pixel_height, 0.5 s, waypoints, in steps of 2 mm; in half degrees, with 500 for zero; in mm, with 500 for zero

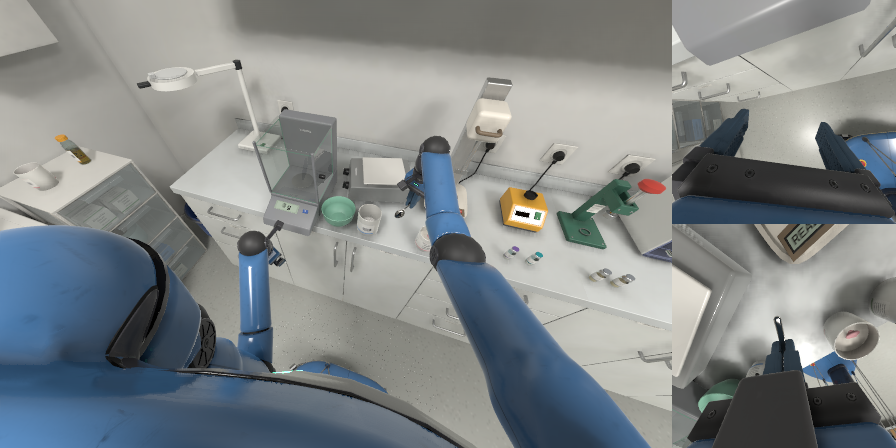R 271 583 561, -2 100 5, 69 5 -73, 6. L -235 709 431, -5 90 44, 73 33 -60, 94. Camera 1579, 0 78 62, 100 0 0

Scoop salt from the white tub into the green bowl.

R388192515541494485494 L271251435
